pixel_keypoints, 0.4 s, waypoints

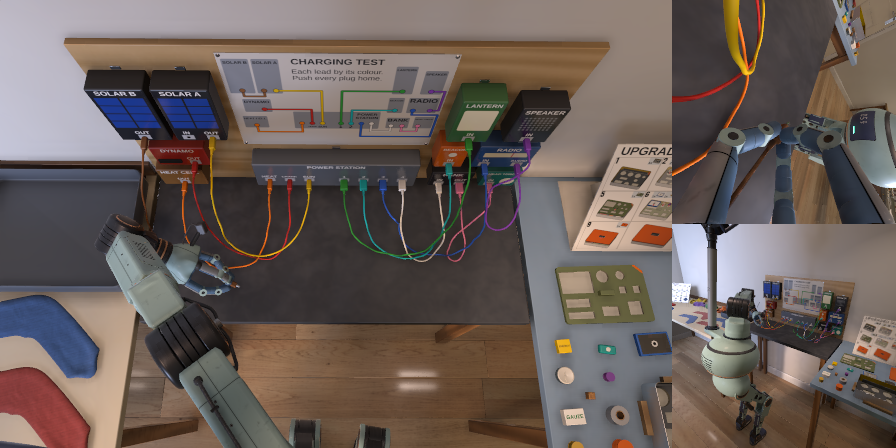R -248 131 1083, 77 42 48, 5 72 -70, 4, tips 0 -12 146, 2 2 141, -13 7 147. Base. Camera 1877, 1 -35 -94

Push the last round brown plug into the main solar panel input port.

R330565449383572459384580464t499510495i500499500m514487490
